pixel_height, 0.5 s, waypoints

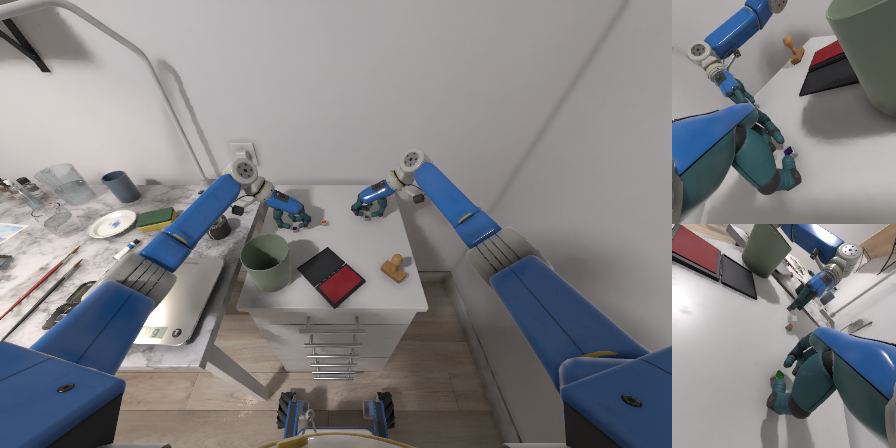R 101 505 537, -9 100 4, -100 -9 -2, 12, tips 17 28 107, 18 67 107, 6 44 74. L -128 506 486, 8 100 0, -100 8 -1, 12, tips 17 -28 107, 17 -67 108, 6 -43 74. Base. Head 0 45. Camera 518, 0 71 71, 100 0 0

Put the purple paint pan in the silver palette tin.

R365217005501501500499t500500499i499500500m500500499 L294229005500500500499t500500499i499500500m500500500 B500500500 E500500
